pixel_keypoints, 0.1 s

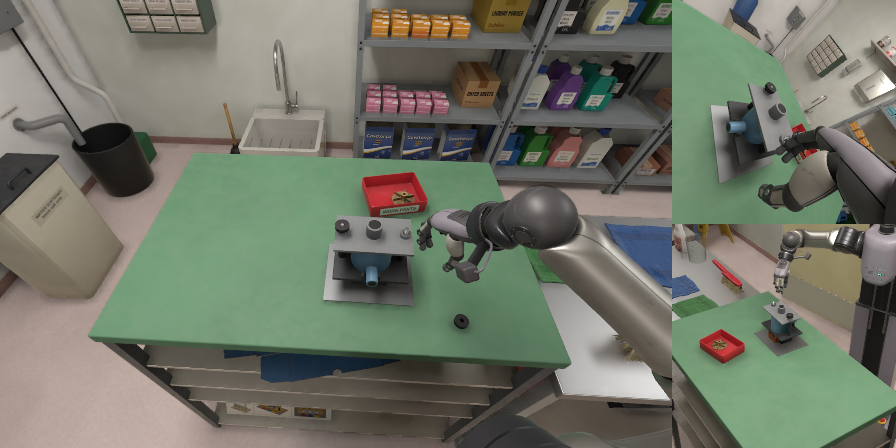R 168 51 549, 0 67 75, -47 -66 59, 39, tips 12 14 104, 20 65 105, 6 65 105, -8 34 55. Base. Head -22 48. Camera 618, 0 -67 -74

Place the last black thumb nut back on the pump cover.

R645518541636604535608565534t500500500i500500500m500500500r500500500 B500500500
